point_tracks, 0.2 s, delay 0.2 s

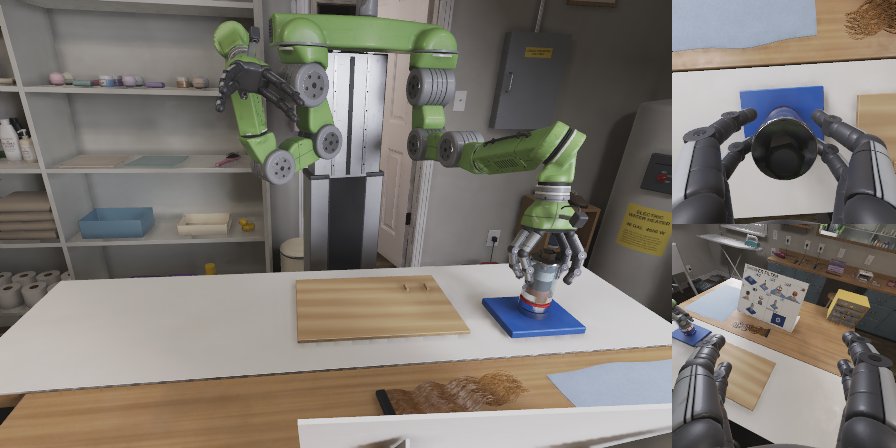R -143 -229 704, 36 73 -58, -86 2 -51, 126, tips 18 -74 147, 18 74 147, -18 74 147, -18 -74 147. L 415 102 739, -2 99 15, -100 -1 -5, 60, tips 18 38 147, 18 -38 146, -18 -38 146, -18 38 147. Base. Camera 468, 3 -93 -38
0: (246.3, 71.6, 0.774)
1: (295.0, 108.2, 0.742)
2: (221.0, 96.8, 0.667)
3: (0.018, -0.074, 0.147)
4: (0.018, 0.074, 0.147)
5: (-0.018, 0.074, 0.147)
6: (-0.018, -0.074, 0.147)
10: (548.7, 214.3, 0.721)
11: (522.8, 273.6, 0.737)
12: (561.7, 273.9, 0.741)
13: (0.018, 0.038, 0.147)
14: (0.018, -0.038, 0.146)
15: (-0.018, -0.038, 0.146)
16: (-0.018, 0.038, 0.147)
base: (0.000, 0.000, 0.000)

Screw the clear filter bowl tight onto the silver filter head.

0: (246.3, 71.5, 0.774)
1: (295.1, 108.2, 0.742)
2: (221.1, 96.7, 0.667)
10: (556.2, 217.5, 0.698)
11: (526.3, 273.2, 0.740)
12: (556.3, 273.4, 0.743)
13: (0.018, 0.030, 0.146)
14: (0.018, -0.028, 0.145)
15: (-0.018, -0.028, 0.146)
16: (-0.018, 0.028, 0.146)
